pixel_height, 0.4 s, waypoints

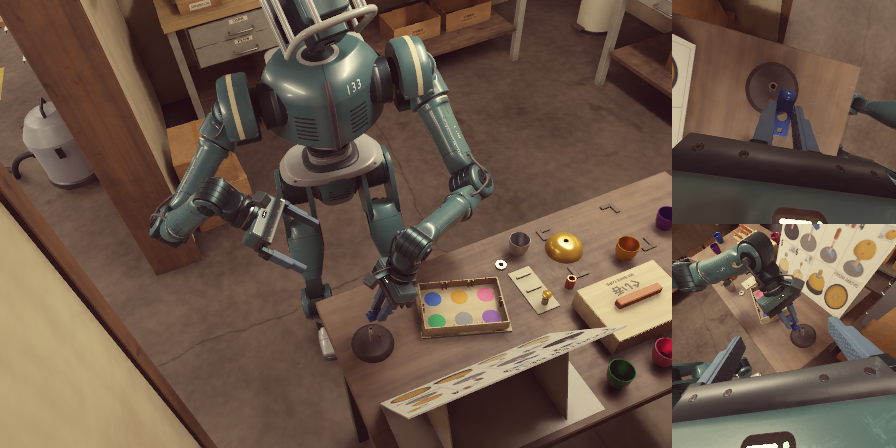R -158 839 713, 79 60 -15, -18 -1 -98, 110. L -22 1052 680, -39 91 -13, -36 -2 93, 21. Base. Camera 1145, -9 74 67, 99 11 0

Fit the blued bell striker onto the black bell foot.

R305243306 L368323089499498499490 B500500500
